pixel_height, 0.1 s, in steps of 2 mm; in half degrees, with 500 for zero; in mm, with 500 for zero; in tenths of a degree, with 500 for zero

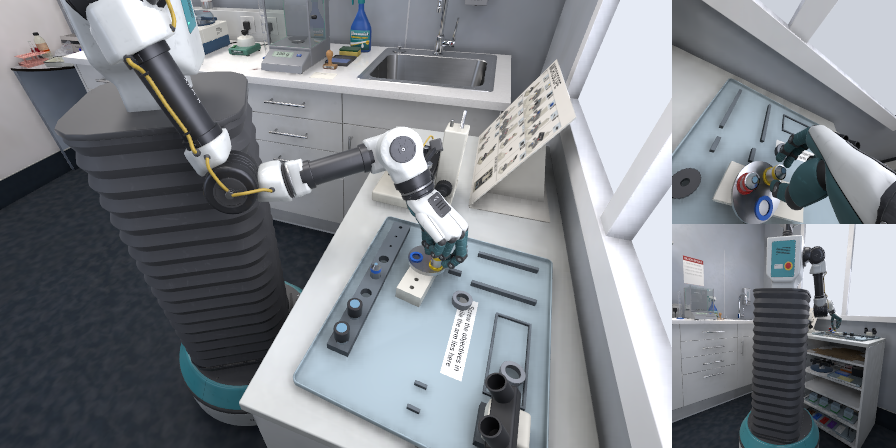R 187 485 476, 0 100 -1, 73 -1 -68, 25, tips 15 27 125, 23 67 125, 6 66 126, -10 41 61, -21 39 56. Base. Camera 1382, -2 65 76, 100 3 0

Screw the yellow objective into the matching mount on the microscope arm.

R438252449500497500499t500500500i500500500m500500500r500499501l500500502 B500500500
